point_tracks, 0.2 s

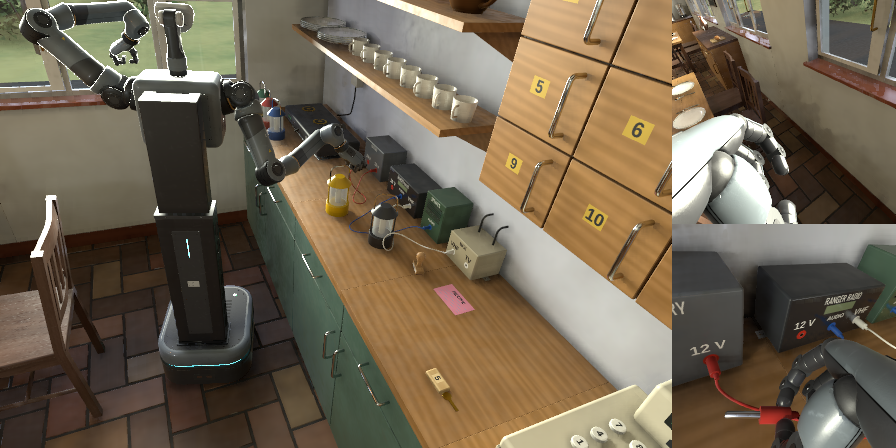R 88 -250 1969, 2 53 85, 88 40 -27, 2, tips 16 32 108, 25 56 109, 6 45 64, -14 43 56. L -874 -671 1826, -6 51 86, 99 -7 11, 13, tips 17 -26 107, 26 -67 109, 6 -44 75, -13 -40 67. Base. Camera 1892, 7 -82 -57
0: (354.8, 149.9, 1.867)
1: (352.3, 166.8, 1.972)
2: (356.6, 168.6, 1.966)
3: (0.016, 0.032, 0.108)
4: (0.025, 0.056, 0.109)
5: (0.006, 0.045, 0.064)
6: (-0.014, 0.043, 0.056)
10: (115.5, 37.6, 1.723)
11: (130.2, 62.6, 1.828)
12: (122.0, 62.9, 1.824)
13: (0.017, -0.026, 0.107)
14: (0.026, -0.067, 0.109)
15: (0.006, -0.044, 0.075)
16: (-0.013, -0.040, 0.067)
base: (0.000, 0.000, 0.000)

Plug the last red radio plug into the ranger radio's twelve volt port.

0: (356.2, 153.0, 1.863)
1: (355.5, 170.1, 1.967)
2: (359.2, 172.0, 1.959)
3: (0.018, 0.038, 0.105)
4: (0.024, 0.050, 0.107)
6: (-0.013, 0.043, 0.056)
10: (115.6, 37.6, 1.723)
11: (130.3, 62.6, 1.828)
12: (122.1, 62.9, 1.824)
13: (0.017, -0.025, 0.108)
14: (0.025, -0.067, 0.109)
15: (0.006, -0.044, 0.076)
16: (-0.013, -0.041, 0.067)
